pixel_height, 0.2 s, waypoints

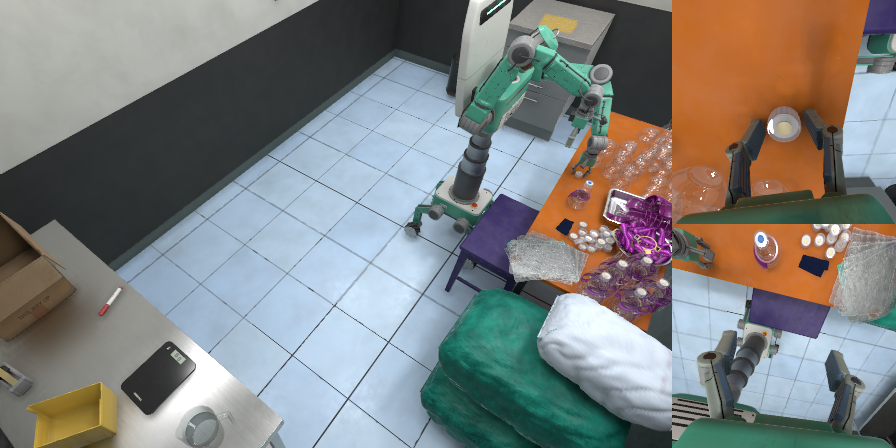R 1025 1176 1457, 4 100 1, -60 3 -80, 100. L 1312 1590 1667, 0 100 0, -88 -1 47, 49. Base. Camera 1602, -2 77 64, 100 2 0

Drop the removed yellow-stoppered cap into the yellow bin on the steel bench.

R571137433499504505500 L578173013500500500470 B500499500
